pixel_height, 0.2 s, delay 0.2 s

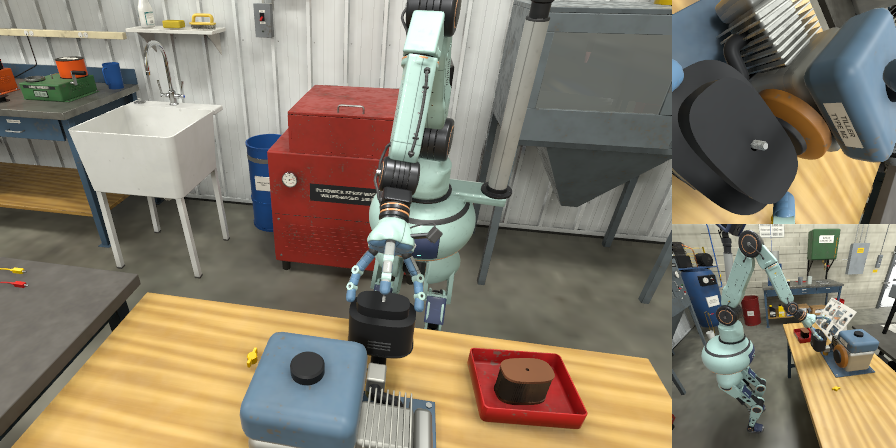R 94 510 600, -15 62 -77, -90 -40 -14, 134, tips 0 -75 147, 65 37 147, -64 37 146. Base. Camera 740, 0 51 86, 100 -1 0

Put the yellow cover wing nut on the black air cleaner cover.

R384294233500500500501t500500500i500500500m499500500 B500500500
